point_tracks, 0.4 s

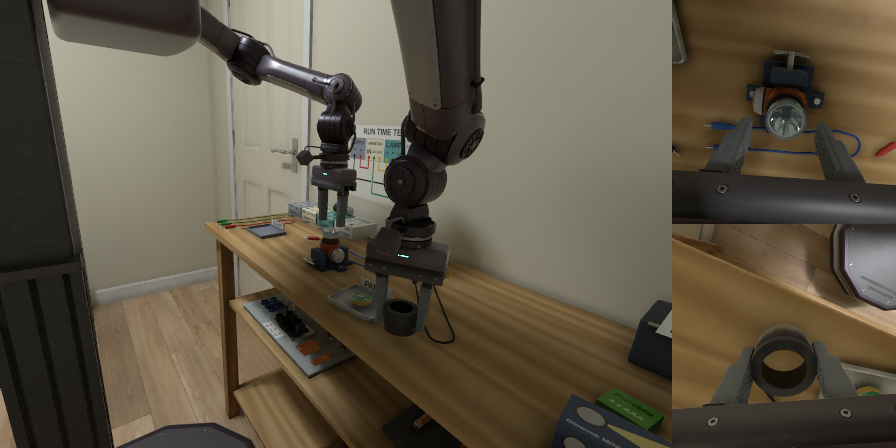R 98 141 507, -5 96 27, -91 -15 39, 51. L -10 -13 793, -5 96 27, -63 -24 74, 57. Base. Camera 1117, 4 -96 -27
0: (407.4, 240.8, 0.475)
1: (422.8, 321.9, 0.493)
2: (377.1, 309.8, 0.521)
10: (332.9, 166.5, 0.761)
11: (321.0, 213.9, 0.821)
12: (340.9, 221.2, 0.764)
base: (0.000, 0.000, 0.000)

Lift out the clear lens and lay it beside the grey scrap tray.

0: (406.7, 246.0, 0.476)
1: (416.5, 327.3, 0.492)
2: (382.2, 313.3, 0.526)
